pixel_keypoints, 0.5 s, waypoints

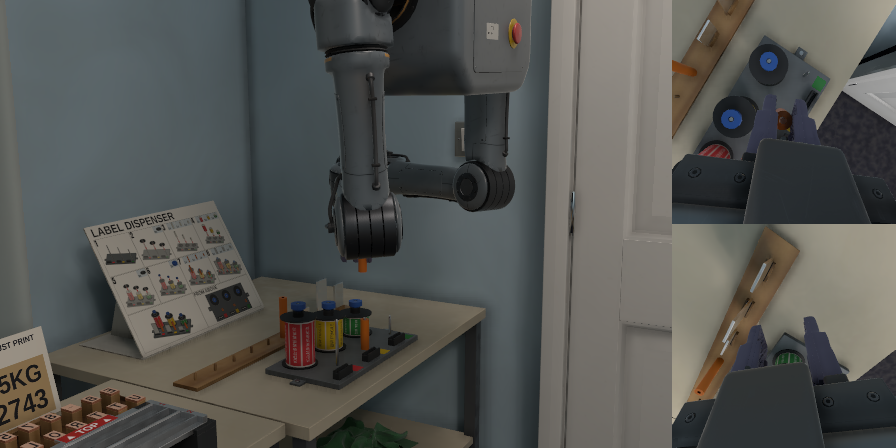R 44 76 1888, -7 97 23, 98 3 19, 40. L 55 62 1656, 9 76 64, 99 1 -16, 17. Base. Camera 1347, -2 -98 -18

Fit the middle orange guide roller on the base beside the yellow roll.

R520462532504534528526533537 L548492546556557544547556543 B500500500
